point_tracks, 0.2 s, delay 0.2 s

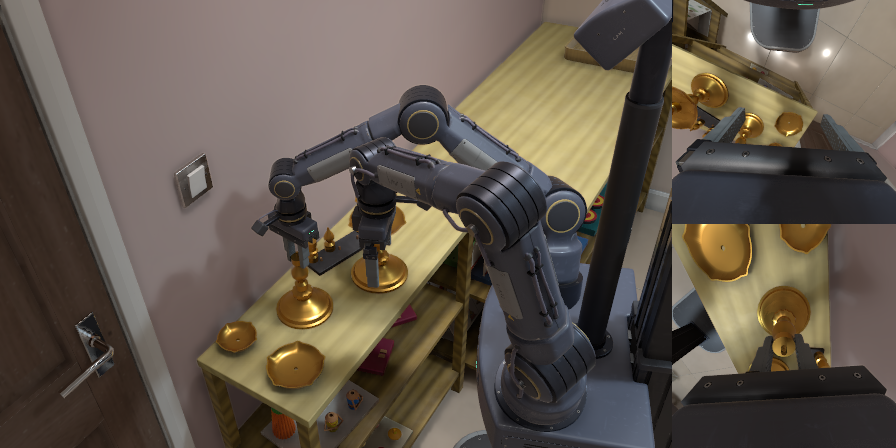R -87 79 1559, 8 78 63, -75 -37 55, 30. L 83 67 1299, 7 78 62, -24 62 -75, 110. Base. Camera 1970, -7 -78 -62
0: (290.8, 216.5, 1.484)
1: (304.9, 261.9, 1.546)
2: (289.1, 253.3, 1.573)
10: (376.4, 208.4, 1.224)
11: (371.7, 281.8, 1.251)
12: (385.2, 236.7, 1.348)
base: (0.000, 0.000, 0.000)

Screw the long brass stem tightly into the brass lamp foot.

0: (291.0, 216.8, 1.484)
1: (297.4, 260.9, 1.552)
2: (297.0, 255.1, 1.567)
10: (376.4, 208.5, 1.224)
11: (371.7, 281.9, 1.251)
12: (385.2, 236.7, 1.347)
